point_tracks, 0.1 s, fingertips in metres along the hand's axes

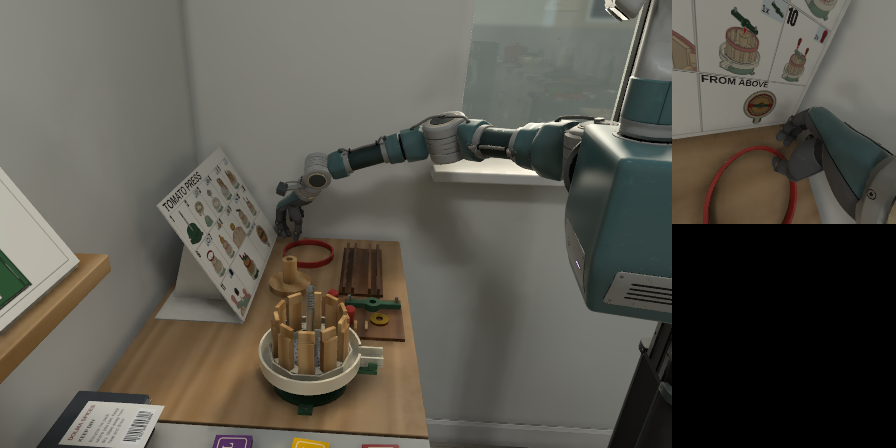R -124 29 1295, 3 93 37, -71 -24 67, 24, tips 15 27 124, 24 66 125, 6 66 126, -10 40 66, -22 39 59. Base. Camera 609, 2 -91 -42
0: (287.1, 191.9, 1.251)
1: (295.4, 235.4, 1.280)
2: (285.0, 231.4, 1.309)
3 thumb: (0.015, 0.027, 0.124)
4 index: (0.024, 0.066, 0.125)
5 middle: (0.006, 0.066, 0.126)
6 ring: (-0.010, 0.040, 0.066)
7 little: (-0.022, 0.039, 0.059)
base: (0.000, 0.000, 0.000)

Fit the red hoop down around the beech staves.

0: (287.1, 193.2, 1.252)
1: (295.3, 236.7, 1.281)
2: (285.0, 232.6, 1.311)
7 little: (-0.021, 0.039, 0.059)
